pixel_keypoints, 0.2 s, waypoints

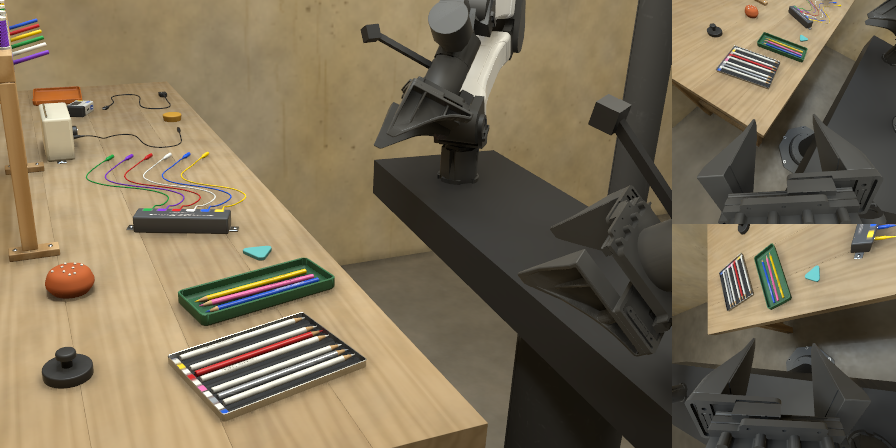R 75 -131 1150, -42 89 -18, -18 12 98, 75. L 197 26 727, -57 33 75, 55 -52 65, 75. Camera 489, 2 -92 -38

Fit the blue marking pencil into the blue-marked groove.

hold
